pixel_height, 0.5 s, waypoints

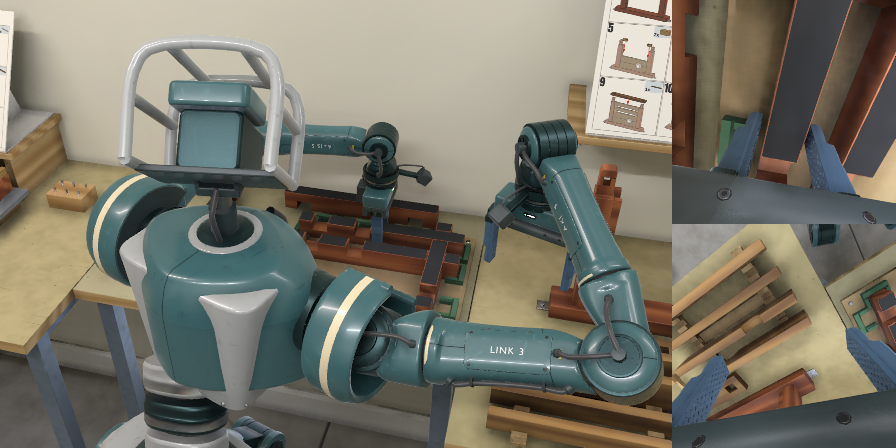R 269 714 876, 0 100 0, -81 0 58, 110. L 71 918 1246, 0 100 0, -27 0 -96, 41. Base. Camera 948, -1 58 81, 100 2 0

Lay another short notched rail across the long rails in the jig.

R526266234 L379225043500500500502 B500500500
